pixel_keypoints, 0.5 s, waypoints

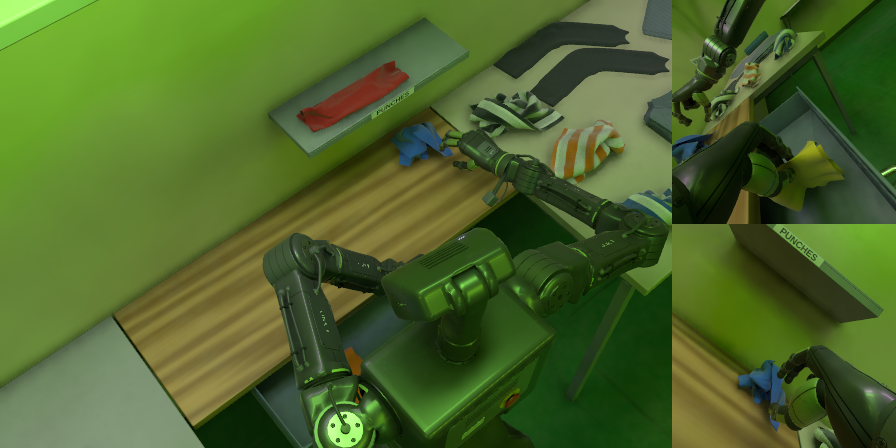R 279 -167 1944, -44 5 90, -57 -79 -24, 36, tips 15 21 125, 23 72 126, 6 72 125, -10 40 66, -21 39 59. L 219 156 1846, 13 49 86, -78 59 -22, 1, tips 15 -37 124, 25 -54 126, 5 -53 125, -10 -43 56, -22 -42 51. Base. Camera 2433, -5 -55 -83

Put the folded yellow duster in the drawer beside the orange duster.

R643386500621412500606380500t500500500i500500500m500500500r500500500l501500500 L551636517559661519563654517t502481493i497510496m500509496r499500500l500500500 B500500500
